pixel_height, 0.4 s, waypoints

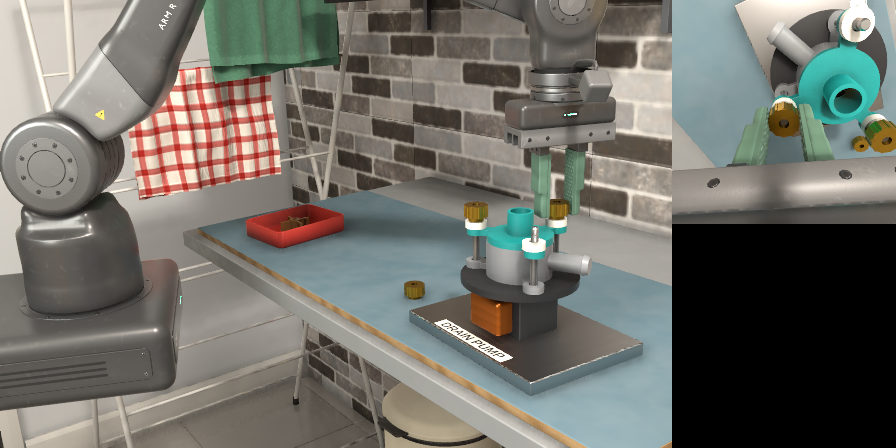R 239 244 830, 0 100 0, -98 0 -20, 26. Camera 408, -2 29 96, 100 6 0

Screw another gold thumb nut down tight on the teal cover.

R556204164500513500474
